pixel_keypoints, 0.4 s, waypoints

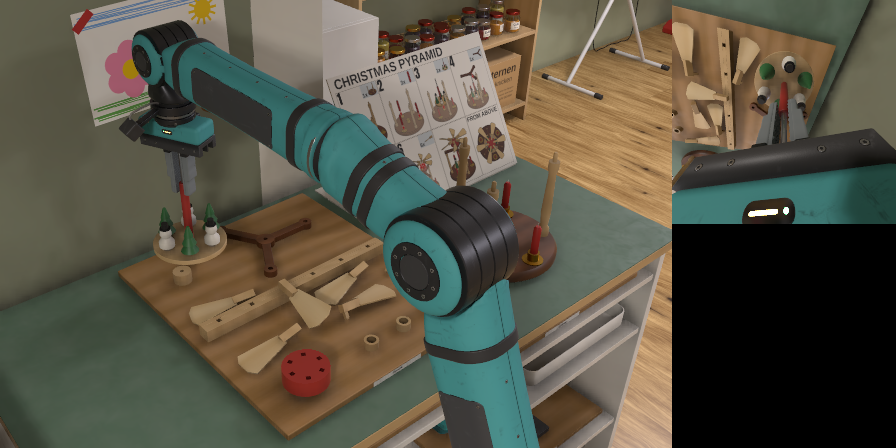R -248 -63 1278, 0 84 54, -91 -23 36, 13. Camera 848, 0 -84 -55

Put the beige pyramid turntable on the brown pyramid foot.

R409301501419405503408402499
